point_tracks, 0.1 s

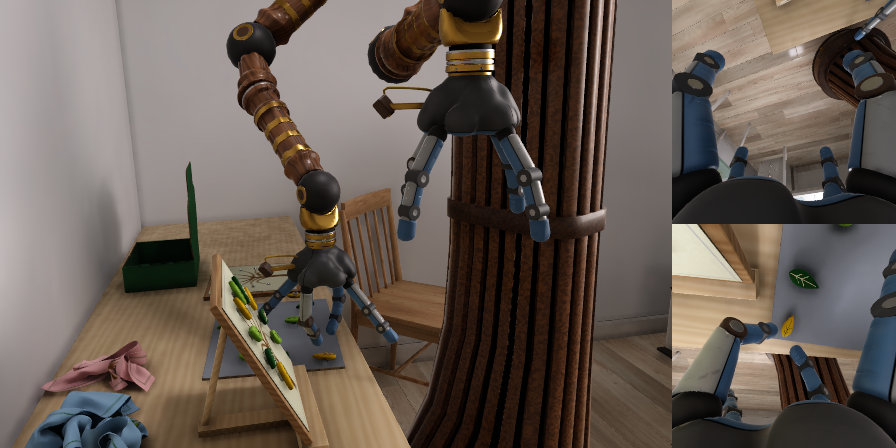R -23 214 1141, 3 97 24, 48 -22 85, 33, tips 0 -26 179, 146 0 158, 0 26 179, -146 0 158. L 174 -13 765, 3 97 23, -60 -16 78, 195, tips 0 110 179, 110 0 179, 0 -110 179, -110 0 179. Base. Camera 545, -3 -97 -23
0: (321.0, 273.3, 1.113)
1: (316.5, 335.9, 1.119)
2: (329.7, 325.6, 1.164)
3: (0.000, -0.026, 0.179)
4: (0.146, 0.000, 0.158)
5: (0.000, 0.026, 0.179)
6: (-0.146, 0.000, 0.158)
10: (467.6, 121.8, 0.737)
11: (408.9, 202.0, 0.849)
12: (536.7, 226.7, 0.681)
13: (0.000, 0.110, 0.179)
14: (0.110, 0.000, 0.179)
15: (0.000, -0.110, 0.179)
16: (-0.110, 0.000, 0.179)
base: (0.000, 0.000, 0.000)

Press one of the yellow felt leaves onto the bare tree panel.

0: (320.8, 276.9, 1.119)
1: (316.7, 339.3, 1.124)
2: (329.6, 329.2, 1.169)
4: (0.146, 0.000, 0.157)
5: (0.000, 0.027, 0.179)
10: (467.6, 121.8, 0.738)
11: (408.8, 202.0, 0.849)
12: (536.7, 226.6, 0.681)
